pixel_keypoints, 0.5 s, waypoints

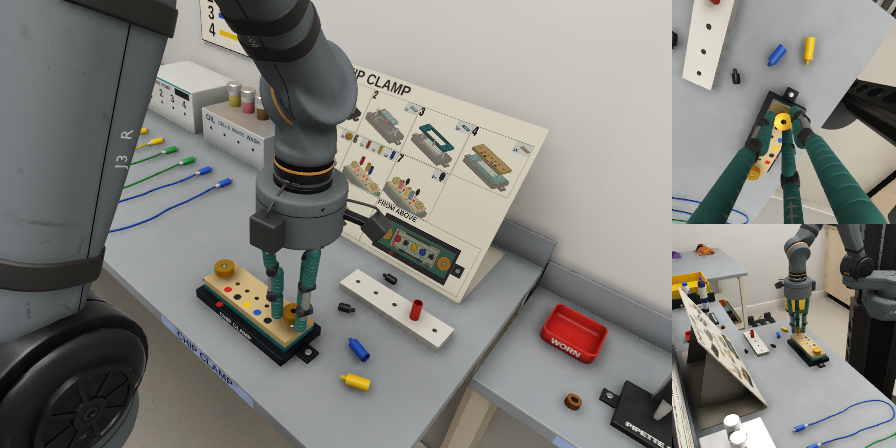R -56 114 593, -10 82 57, 48 54 -69, 27. Base. Camera 502, 10 -81 -57

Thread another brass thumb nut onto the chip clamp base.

R463526507461616508455650506
